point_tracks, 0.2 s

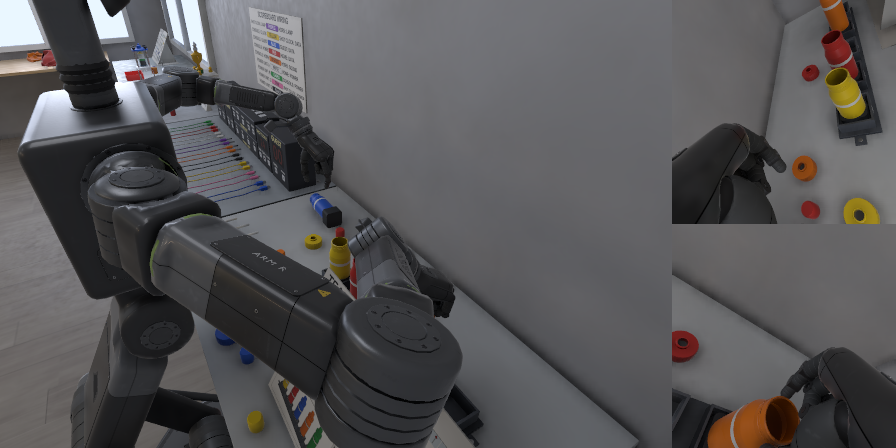R 166 173 729, 4 85 52, 95 -19 24, 31, tips 15 15 124, 15 78 125, 6 44 70, -10 41 63, -21 39 56. L -56 -125 1114, -1 84 54, -83 -31 46, 36, tips 15 -12 124, 15 -81 126, 6 -43 74, -10 -41 66, -21 -39 60. Base. Camera 732, -1 -83 -56
0: (427.8, 263.4, 0.667)
1: (410.3, 317.1, 0.723)
2: (434.1, 310.5, 0.735)
3: (0.015, 0.015, 0.124)
4: (0.015, 0.078, 0.125)
5: (0.006, 0.044, 0.070)
6: (-0.010, 0.041, 0.063)
7: (-0.021, 0.039, 0.056)
10: (315.2, 140.5, 1.049)
11: (308.2, 177.6, 1.127)
12: (323.6, 182.5, 1.101)
13: (0.015, -0.012, 0.124)
14: (0.015, -0.081, 0.126)
15: (0.006, -0.043, 0.074)
16: (-0.010, -0.041, 0.066)
17: (-0.021, -0.039, 0.060)
base: (0.000, 0.000, 0.000)

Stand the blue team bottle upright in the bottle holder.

0: (430.8, 245.3, 0.644)
1: (413.2, 301.9, 0.701)
2: (436.5, 295.8, 0.712)
3: (0.015, 0.017, 0.124)
4: (0.015, 0.076, 0.125)
5: (0.006, 0.044, 0.074)
6: (-0.010, 0.041, 0.065)
7: (-0.021, 0.039, 0.058)
10: (315.9, 141.4, 1.094)
11: (306.3, 177.1, 1.170)
12: (325.0, 181.6, 1.148)
13: (0.015, -0.007, 0.124)
14: (0.015, -0.087, 0.126)
15: (0.006, -0.044, 0.073)
17: (-0.021, -0.039, 0.059)
